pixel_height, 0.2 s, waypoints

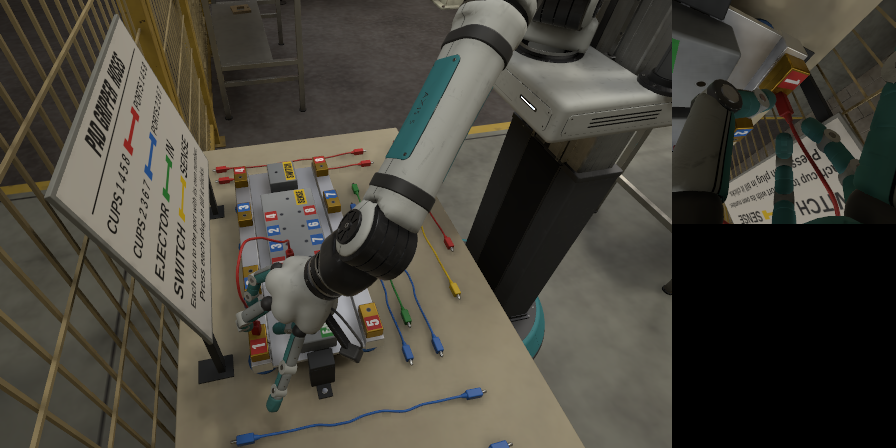R -100 534 308, -58 81 8, -80 -59 9, 35, tips 0 -26 147, 112 -37 129, 15 21 147, -15 21 146, -112 -36 130. Base. Camera 668, 1 73 69, 100 -1 0

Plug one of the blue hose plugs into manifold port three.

R267309163500500500501i500500500m500500500r500500500l498499498 B500500500
